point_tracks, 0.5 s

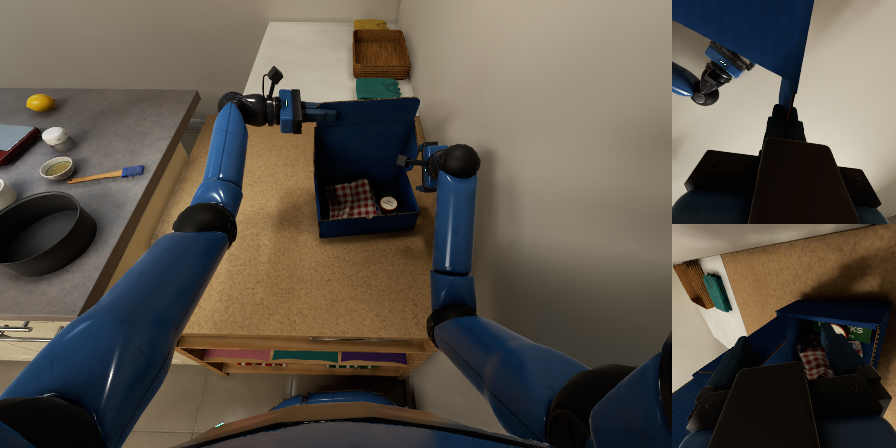R 234 -150 808, -4 -14 99, 6 99 14, 92. L -13 -271 723, 98 -4 20, -12 -91 40, 6. Base. Head -3 54. Camera 752, 0 -58 -81
0: (437.4, 165.3, 0.689)
1: (420.3, 146.8, 0.800)
2: (421.2, 188.4, 0.815)
10: (279.8, 110.3, 0.699)
11: (329.2, 107.9, 0.729)
12: (330.4, 116.2, 0.718)
base: (0.000, 0.000, 0.000)
head: (-0.049, 0.950)

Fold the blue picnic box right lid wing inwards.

0: (426.5, 168.9, 0.690)
1: (409.8, 148.1, 0.798)
2: (410.7, 189.7, 0.818)
10: (280.4, 110.6, 0.699)
11: (329.7, 108.8, 0.728)
12: (330.7, 115.1, 0.720)
